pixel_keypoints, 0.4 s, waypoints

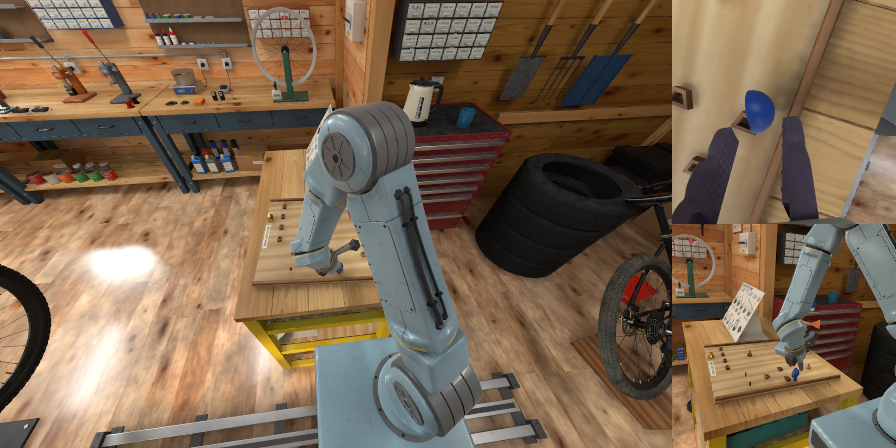R 9 141 713, 39 40 83, 56 61 -56, 34. Base. Camera 709, 0 -67 -74

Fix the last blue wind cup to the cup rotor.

R489555576500560563509578566 B500500500
